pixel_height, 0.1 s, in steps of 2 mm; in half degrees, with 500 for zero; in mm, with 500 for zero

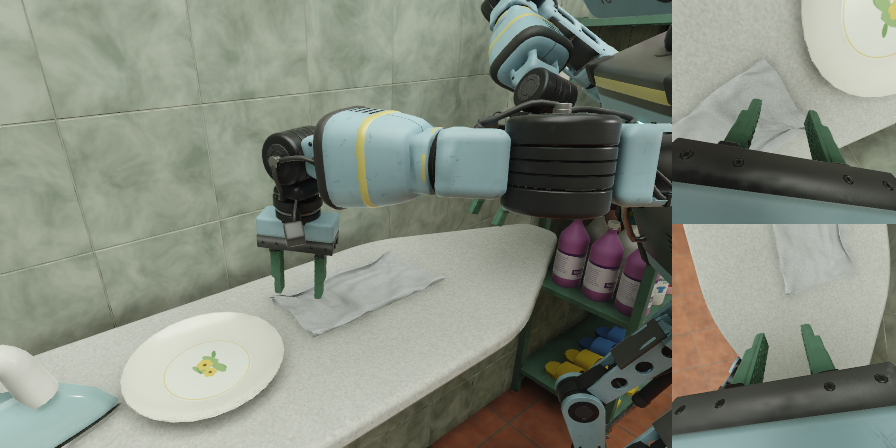R 254 283 684, -37 92 -10, -56 -14 82, 40. L -68 346 562, -6 100 3, -98 -6 20, 52. Camera 1287, -1 40 92, 100 3 0

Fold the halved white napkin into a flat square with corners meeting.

R489210504500499501500 L294281473505482498504
